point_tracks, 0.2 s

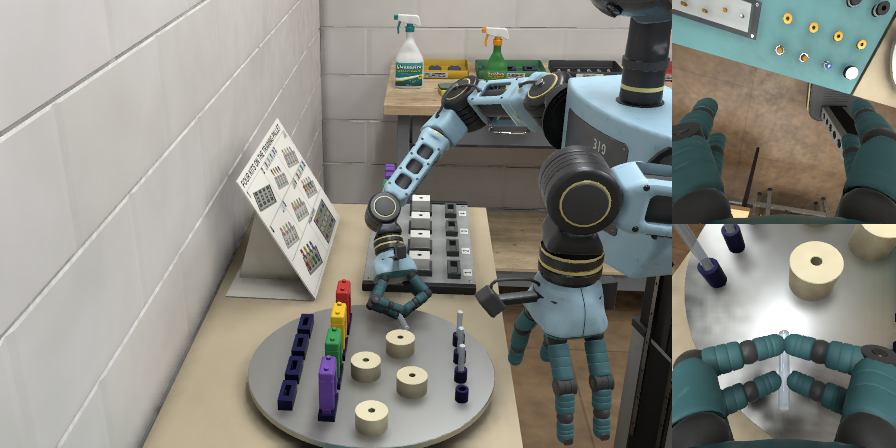R 129 182 1544, 16 93 -34, -98 10 -19, 0, tips 19 -6 108, 19 7 108, -19 10 109, -19 -10 109. L 227 169 837, 2 91 42, -16 -41 90, 112, tips 19 66 131, 19 -66 131, -19 -66 131, -19 66 131. Base. Camera 843, -2 -91 -42
0: (390.8, 259.2, 1.584)
1: (407.7, 318.0, 1.546)
2: (397.6, 319.3, 1.542)
3: (0.019, -0.006, 0.108)
4: (0.019, 0.007, 0.108)
5: (-0.019, 0.010, 0.109)
6: (-0.019, -0.010, 0.109)
10: (566.7, 284.6, 0.787)
11: (530.6, 351.4, 0.896)
12: (582.9, 427.2, 0.778)
13: (0.019, 0.066, 0.131)
14: (0.019, -0.066, 0.131)
15: (-0.019, -0.066, 0.131)
16: (-0.019, 0.066, 0.131)
base: (0.000, 0.000, 0.000)

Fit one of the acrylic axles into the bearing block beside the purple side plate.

0: (390.7, 250.0, 1.574)
1: (407.4, 309.3, 1.538)
2: (397.2, 310.6, 1.534)
4: (0.019, 0.006, 0.107)
5: (-0.019, 0.007, 0.107)
6: (-0.019, -0.007, 0.107)
10: (566.3, 284.5, 0.787)
11: (530.4, 351.4, 0.896)
12: (582.7, 427.0, 0.778)
